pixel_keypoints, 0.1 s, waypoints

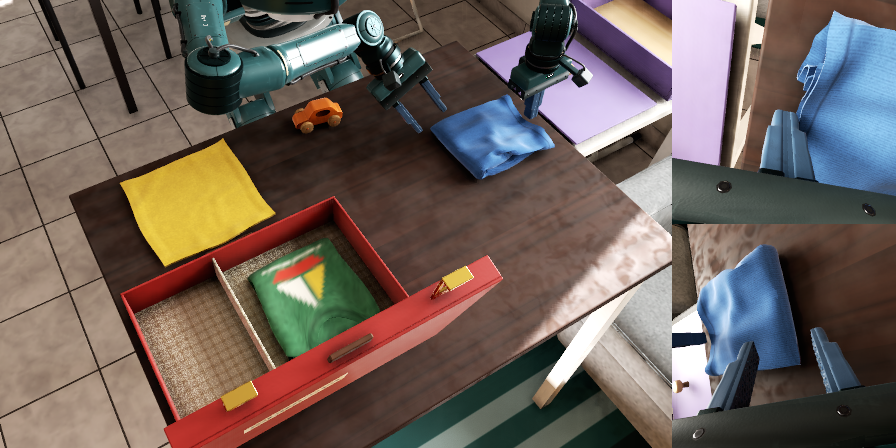R 176 -207 1201, 63 64 44, -75 64 14, 49. L 396 -229 1275, 7 61 79, -86 44 -26, 0. Base. Camera 924, 0 -59 -81

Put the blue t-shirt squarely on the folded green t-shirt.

R554268500604319500577355500 L705255494689331494698324495 B500500501
